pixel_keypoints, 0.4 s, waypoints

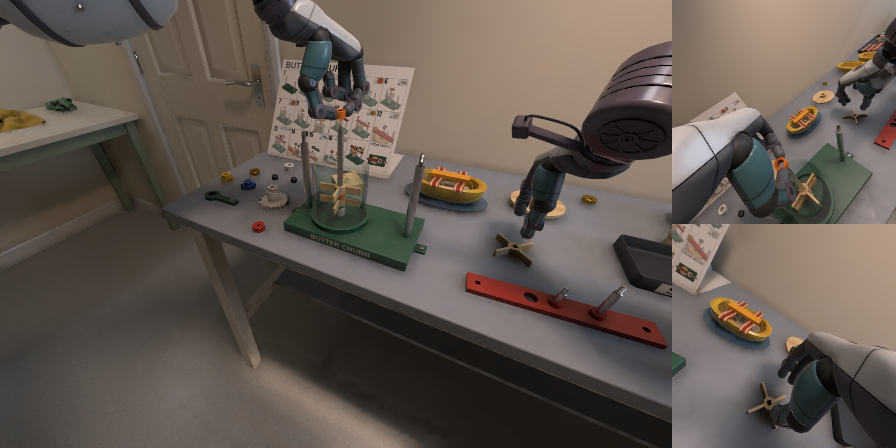R 352 -10 492, 0 80 61, 49 -53 69, 46, tips 21 25 153, 34 91 154, 9 91 154. L 6 -183 468, 11 85 52, -73 42 -54, 7, tips 24 -37 133, 27 -75 135, 9 -55 82. Base. Camera 373, 0 -79 -61

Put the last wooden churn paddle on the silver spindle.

R707443576678540565679509565t500500500i500500500m500500500 L498245537500365537508361528t500497499i500504498m500500500 B500500500
